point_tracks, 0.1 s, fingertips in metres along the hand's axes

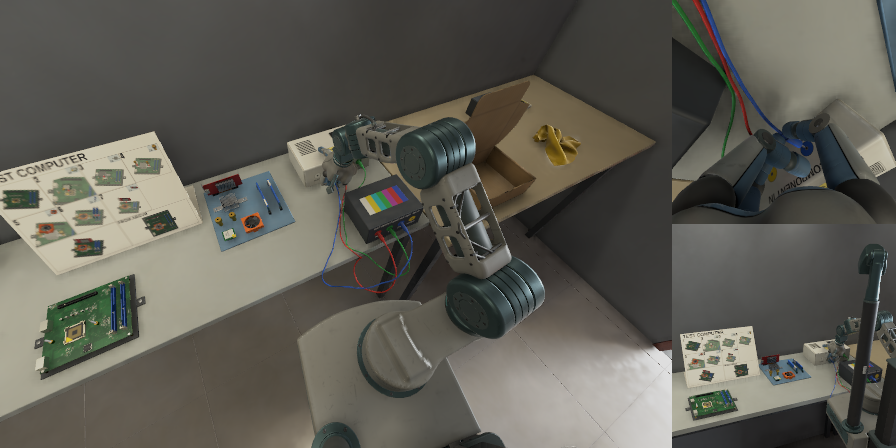R -4 -147 926, -15 27 95, -41 -89 19, 79, tips 0 28 121, 10 0 154, 0 126 136, -10 0 155. Base. Camera 731, 0 -57 -83
0: (339.5, 164.6, 0.812)
1: (339.6, 193.4, 0.916)
2: (328.1, 169.1, 0.935)
3 thumb: (0.000, 0.028, 0.121)
4 index: (0.010, 0.000, 0.154)
5 middle: (0.000, 0.126, 0.136)
6 ring: (-0.010, 0.000, 0.155)
base: (0.000, 0.000, 0.000)

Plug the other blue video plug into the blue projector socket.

0: (338.9, 163.4, 0.817)
1: (339.0, 192.3, 0.921)
2: (327.6, 168.4, 0.940)
4 index: (-0.005, 0.000, 0.145)
6 ring: (0.005, 0.000, 0.145)
